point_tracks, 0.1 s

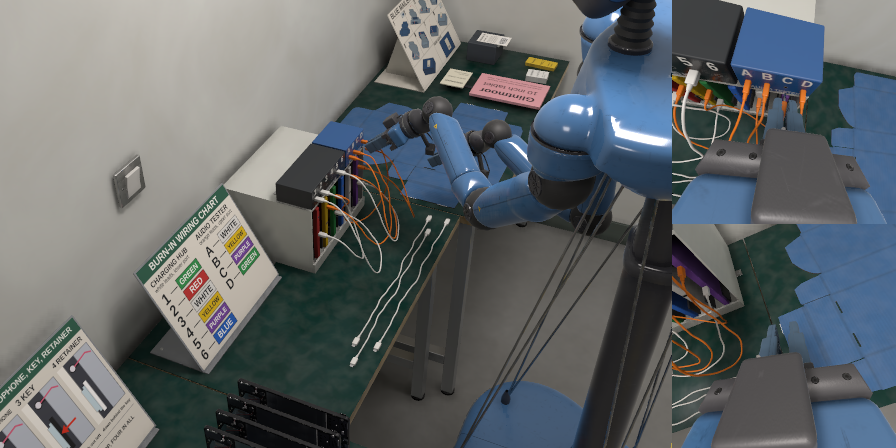R 279 -180 2246, -61 23 76, 59 -50 63, 17. L 97 -209 2139, -69 31 65, 42 -56 71, 8. Base. Camera 1395, -1 -79 -62
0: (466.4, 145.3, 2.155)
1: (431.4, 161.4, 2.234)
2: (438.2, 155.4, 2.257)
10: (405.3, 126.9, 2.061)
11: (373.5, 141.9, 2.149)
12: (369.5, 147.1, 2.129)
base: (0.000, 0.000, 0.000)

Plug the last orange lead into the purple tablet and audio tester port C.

10: (405.3, 126.9, 2.061)
11: (373.0, 142.6, 2.146)
12: (370.1, 146.4, 2.132)
